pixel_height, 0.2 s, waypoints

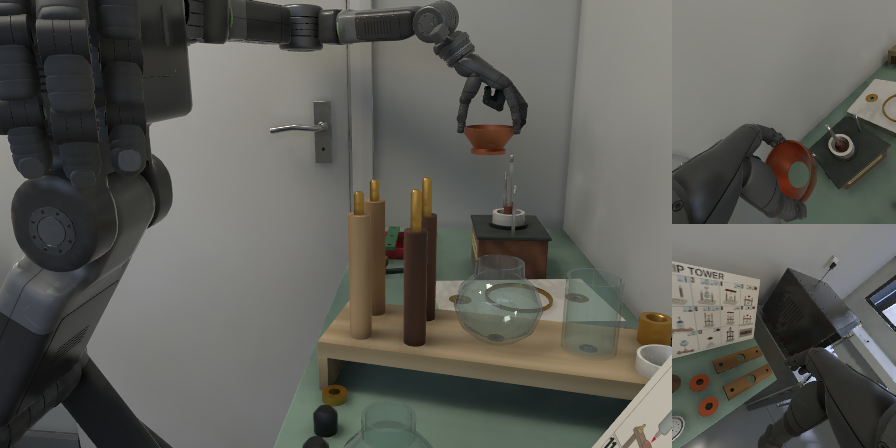R -110 28 280, 0 100 0, 36 0 -93, 96, tips 15 -12 123, 21 106 124, 4 106 125, -13 107 122, -28 104 102. L 287 117 1104, 0 100 1, -96 0 29, 87, tips 14 3 124, 24 -99 126, 6 -99 126, -10 -43 56, -22 -42 51. Base. Camera 377, -1 26 96, 100 3 0

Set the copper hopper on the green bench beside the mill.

R108132349500500500500 L477146216500507500485t501481501i499509502m500510501r500500500l500500500 B500500500
